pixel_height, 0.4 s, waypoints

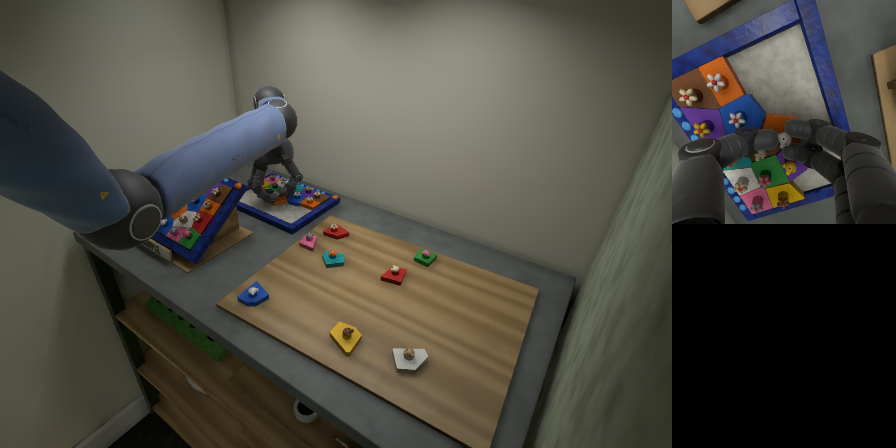R -159 531 972, 0 100 1, -88 0 -47, 4, tips 0 -17 158, 15 10 160, -15 9 160. Base. Camera 563, 1 54 84, 100 -2 0

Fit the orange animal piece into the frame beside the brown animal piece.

R276197028500500500496t500503499i500497498m500499499 B500500500
